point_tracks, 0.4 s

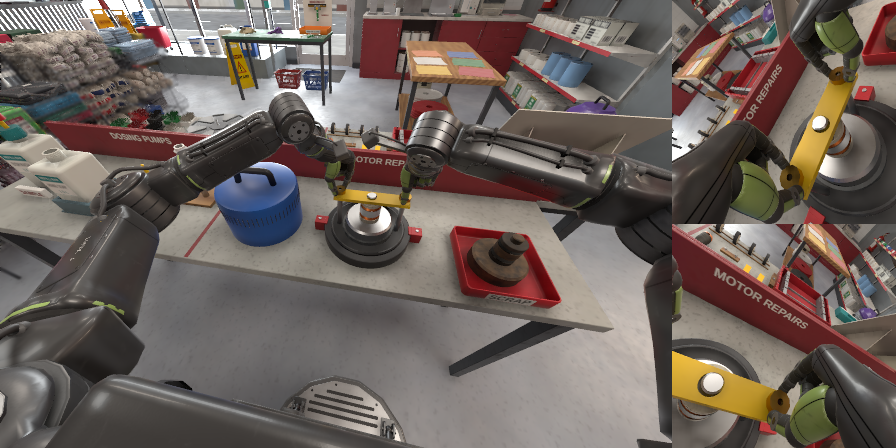R 172 -72 550, 0 67 74, 39 -68 62, 11, tips 15 29 124, 15 65 125, 7 45 62, -10 43 56, -22 42 51. L 9 -94 571, 0 68 73, -71 51 -48, 11, tips 19 -28 124, 15 -65 125, 7 -45 63, -10 -43 56, -22 -42 51. Base. Camera 521, 0 -67 -74
0: (418.6, 149.3, 0.461)
1: (403.7, 197.8, 0.541)
2: (406.2, 190.1, 0.560)
3: (0.015, 0.029, 0.124)
4: (0.015, 0.065, 0.125)
5: (0.007, 0.045, 0.062)
6: (-0.010, 0.043, 0.056)
7: (-0.022, 0.042, 0.051)
10: (339.2, 141.5, 0.483)
11: (334.2, 188.8, 0.564)
12: (342.9, 183.4, 0.579)
13: (0.019, -0.028, 0.124)
14: (0.015, -0.065, 0.125)
15: (0.007, -0.045, 0.063)
16: (-0.010, -0.043, 0.056)
17: (-0.022, -0.042, 0.051)
base: (0.000, 0.000, 0.000)

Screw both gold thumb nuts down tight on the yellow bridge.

0: (418.7, 149.1, 0.460)
1: (404.3, 196.3, 0.543)
2: (406.2, 191.4, 0.555)
3: (0.021, 0.058, 0.113)
4: (0.020, 0.037, 0.113)
10: (339.0, 141.1, 0.482)
11: (335.5, 187.2, 0.567)
12: (341.3, 183.9, 0.576)
13: (0.010, -0.061, 0.110)
14: (0.021, -0.031, 0.109)
16: (-0.011, -0.043, 0.055)
17: (-0.021, -0.041, 0.052)
